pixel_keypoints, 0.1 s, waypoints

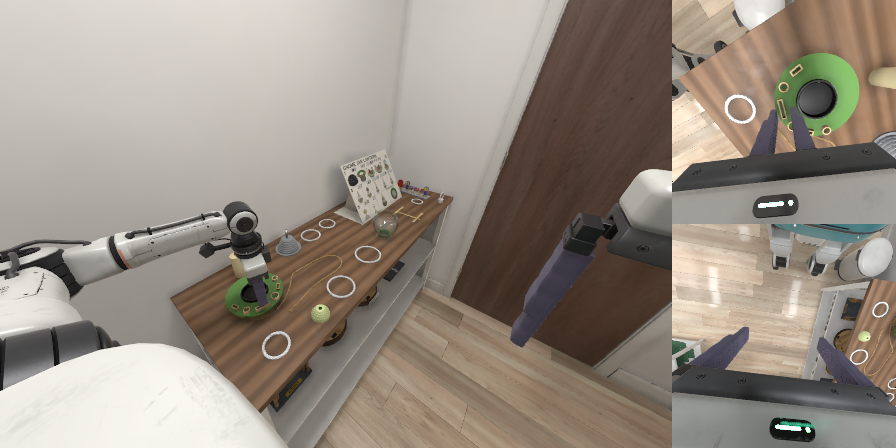R 244 132 191, 0 85 53, -76 -34 55, 128. L -210 205 631, 0 84 54, -51 -46 73, 24. Base. Head 40 32. Camera 590, 0 -85 -53

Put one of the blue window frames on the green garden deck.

R892578501 L416535503427578501423592504 B500500500 E495502
